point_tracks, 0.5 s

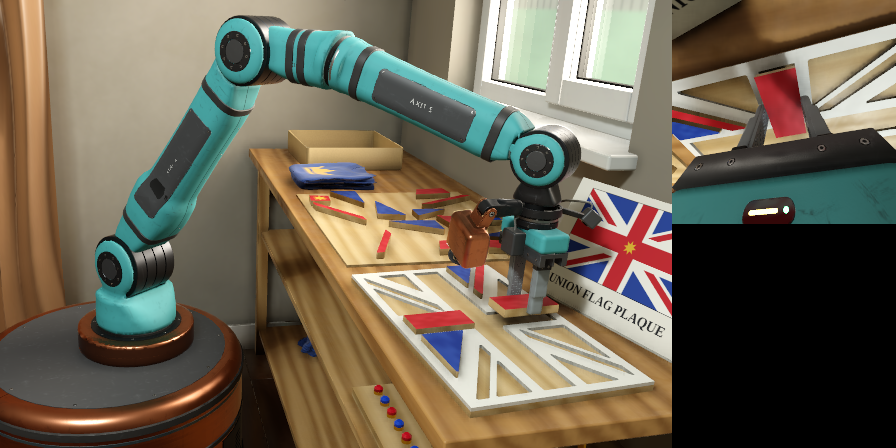R 290 115 1050, -5 95 30, 31 30 -90, 46. Camera 1202, 5 -95 -30
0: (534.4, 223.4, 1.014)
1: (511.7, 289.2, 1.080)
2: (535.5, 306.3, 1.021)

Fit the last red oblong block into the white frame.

0: (532.1, 232.6, 1.018)
1: (508.5, 296.4, 1.088)
2: (535.6, 316.5, 1.020)
